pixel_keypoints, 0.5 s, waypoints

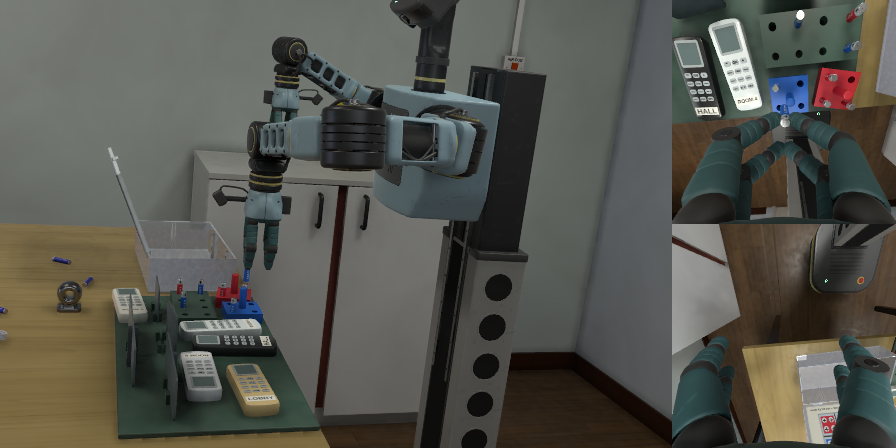R -134 -201 1919, -10 97 23, 19 24 -95, 112, tips 19 -66 131, 19 66 131, -19 66 131, -19 -66 131. L -142 67 1422, -11 97 22, -17 -24 96, 5, tips 19 12 130, 19 -10 131, -19 -5 130, -19 6 130. Base. Camera 525, 10 -97 -23

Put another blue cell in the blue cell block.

R449304500442372500449383500t500500500i500500500r500500500 L436497504430589502431594506t500493498i500512495m500511495r500489495 B500500500
